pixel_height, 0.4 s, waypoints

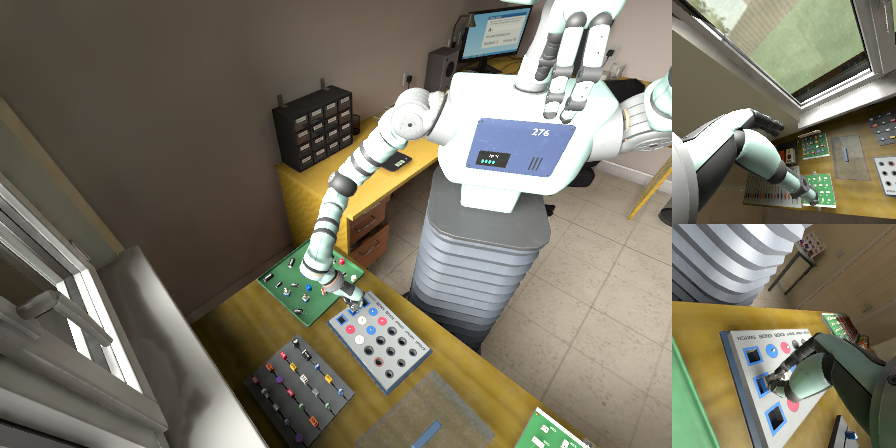R 13 821 484, 2 100 0, 93 -2 -37, 2, tips 13 27 104, 14 47 105, 6 37 54. L 217 136 328, 0 100 0, 30 0 95, 81, tips 13 10 103, 18 -89 104, 3 -90 105. Base. Camera 875, -3 70 71, 100 5 0

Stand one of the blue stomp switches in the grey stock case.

R353306043501500500498t501508497i501492497m500500500 L548087740500500500500 B500499500
